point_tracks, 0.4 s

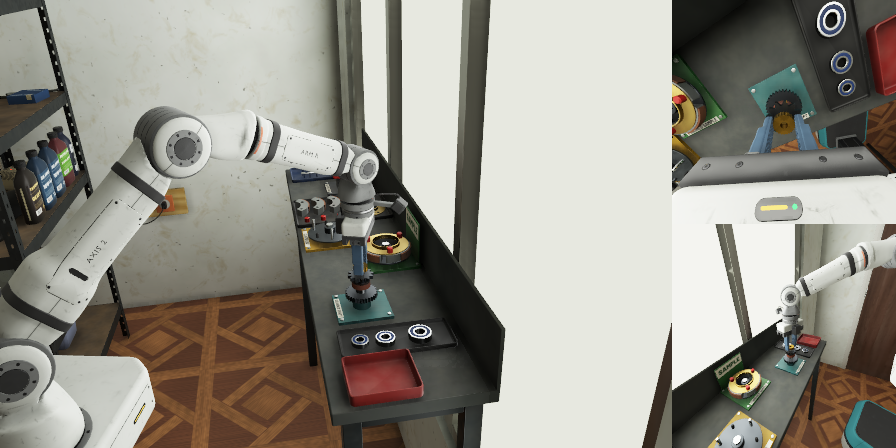R 52 86 1199, 6 90 43, -23 43 -88, 30. Camera 700, -5 -90 -43
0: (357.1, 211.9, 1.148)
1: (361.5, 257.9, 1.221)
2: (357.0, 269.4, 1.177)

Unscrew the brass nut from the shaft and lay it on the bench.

0: (357.7, 210.8, 1.146)
1: (357.7, 260.5, 1.206)
2: (361.9, 264.7, 1.188)
